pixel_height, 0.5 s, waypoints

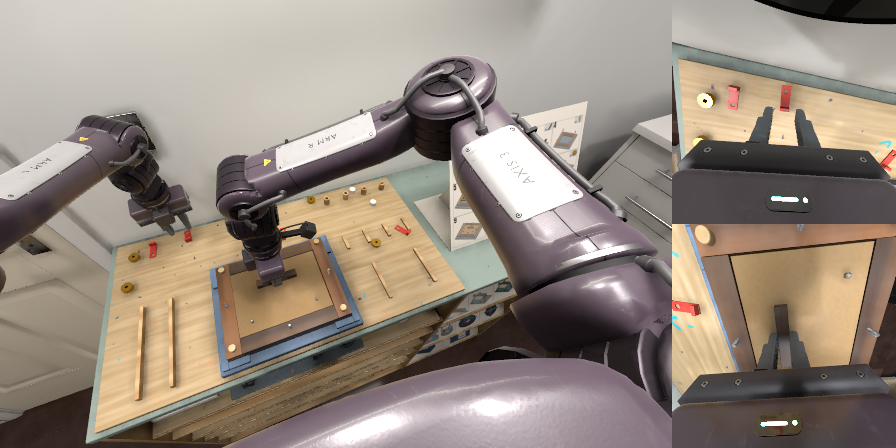R -134 565 298, 0 100 0, 35 0 -94, 15. L -395 560 434, -6 99 12, 89 0 46, 30. Base. Camera 632, 0 78 62, 100 0 0

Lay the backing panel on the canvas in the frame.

R275276067500500500485 L186236027500500500500 B500500500
